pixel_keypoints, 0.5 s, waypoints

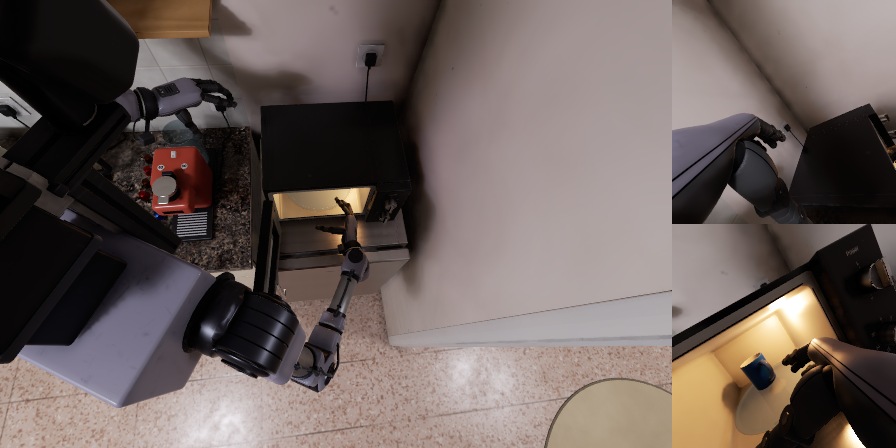R -25 -33 1080, -76 -43 48, 58 -79 22, 96, tips 15 -12 123, 26 105 124, 5 106 126, -16 106 122, -40 102 103. L -300 -262 771, 32 12 94, -75 63 18, 96, tips 15 12 123, 26 -105 124, 5 -106 125, -16 -106 122, -40 -102 103. Base. Camera 1070, 6 -37 -93

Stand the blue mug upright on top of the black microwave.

R509461569477448570500416553t500501500i500500500m500500500r500500500l500499501 L339303500i500500500m500500500
